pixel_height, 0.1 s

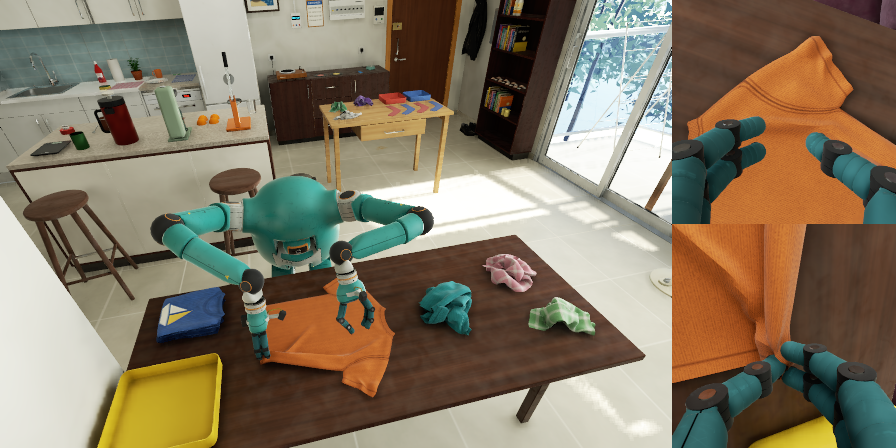R -257 899 618, 5 94 -34, 19 -34 -92, 0, tips 0 -7 146, 12 6 147, -12 5 147. L 30 854 672, 18 89 -41, -88 -4 -48, 31, tips 0 26 145, 12 -23 147, -12 -22 146. Base. Camera 959, -3 58 82, 100 5 0

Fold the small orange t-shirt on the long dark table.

R263352061t500527484i500479489m500479489 L358330100505484506505t500502500i500497500m500497500 B500500500
